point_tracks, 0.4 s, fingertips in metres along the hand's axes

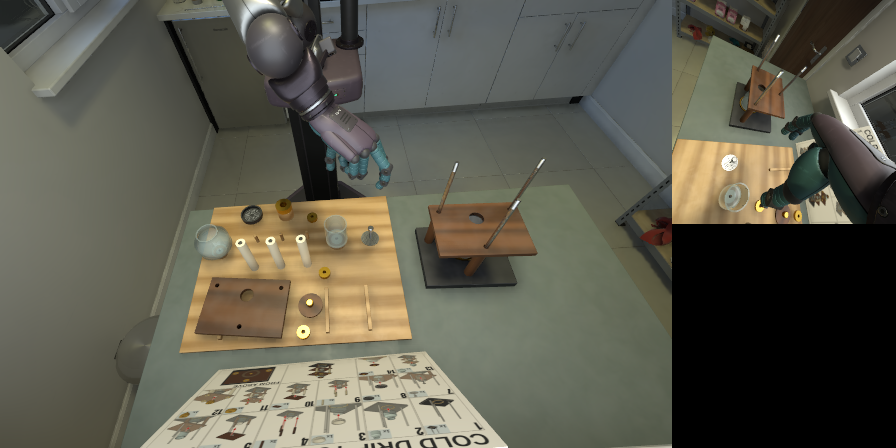R 36 -96 554, 5 59 81, 90 32 -29, 87, tips 15 -4 124, 24 98 126, 7 97 125, -10 40 66, -21 39 60. Base. Camera 662, -5 -58 -82
0: (354.6, 113.7, 0.457)
1: (328.4, 163.4, 0.570)
2: (382.0, 179.1, 0.539)
3 thumb: (0.015, -0.004, 0.124)
4 index: (0.024, 0.098, 0.126)
5 middle: (0.007, 0.097, 0.125)
6 ring: (-0.010, 0.040, 0.066)
7 little: (-0.021, 0.039, 0.060)
base: (0.000, 0.000, 0.000)

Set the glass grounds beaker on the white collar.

0: (328.1, 162.0, 0.544)
1: (310.5, 195.7, 0.658)
2: (354.8, 212.3, 0.626)
4 index: (0.024, 0.098, 0.125)
